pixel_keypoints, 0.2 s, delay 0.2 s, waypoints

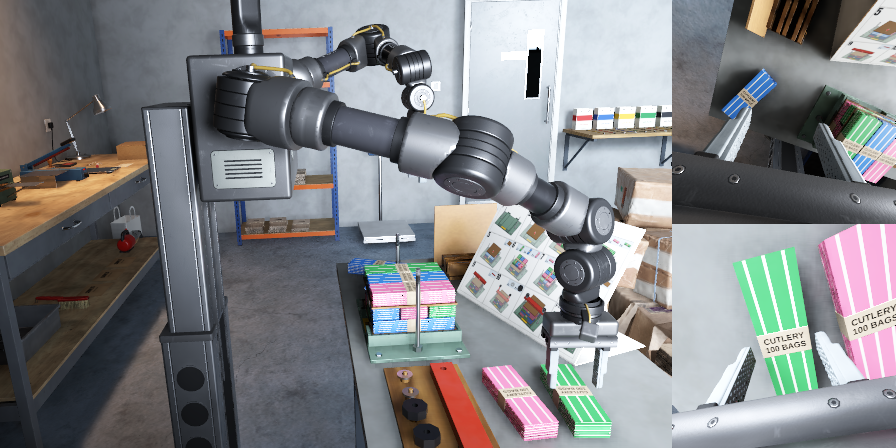R 418 273 954, 3 96 26, -100 2 5, 67. L 221 -132 1483, 3 96 27, 22 25 -94, 70. Base. Camera 583, -3 -96 -27

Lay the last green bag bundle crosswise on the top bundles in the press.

R739660508759753508708752508 L579360500586431500573423500 B499500500
